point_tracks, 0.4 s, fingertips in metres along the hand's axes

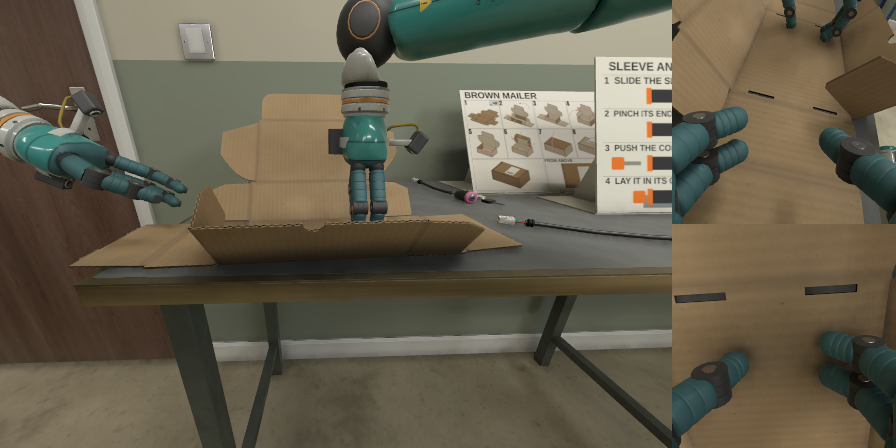R 35 2 353, 0 94 34, 9 34 -94, 44, tips 0 -31 145, 12 30 146, -12 30 146. L -242 -42 333, 88 40 24, 19 15 -97, 44, tips 0 31 145, 12 -30 147, -12 -31 147. Base. Head -4 20. Camera 942, 0 -94 -34
0: (362.6, 138.2, 0.312)
1: (355.4, 217.8, 0.383)
2: (363.3, 232.7, 0.323)
3 thumb: (0.000, -0.031, 0.145)
4 index: (0.012, 0.030, 0.146)
5 middle: (-0.012, 0.030, 0.146)
10: (61.0, 152.1, 0.305)
11: (147.4, 193.7, 0.302)
12: (171.6, 192.2, 0.365)
13 thumb: (0.000, 0.031, 0.145)
14 index: (0.012, -0.030, 0.147)
15 middle: (-0.012, -0.031, 0.147)
base: (0.000, 0.000, 0.000)
head: (-0.068, 0.350)

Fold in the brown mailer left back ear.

0: (362.2, 150.0, 0.318)
1: (354.8, 225.6, 0.391)
2: (363.3, 243.5, 0.326)
3 thumb: (0.000, -0.036, 0.147)
4 index: (0.012, 0.030, 0.148)
5 middle: (-0.012, 0.032, 0.148)
10: (113.4, 159.2, 0.397)
11: (183.1, 180.3, 0.392)
12: (194.6, 190.5, 0.454)
13 thumb: (0.000, 0.032, 0.145)
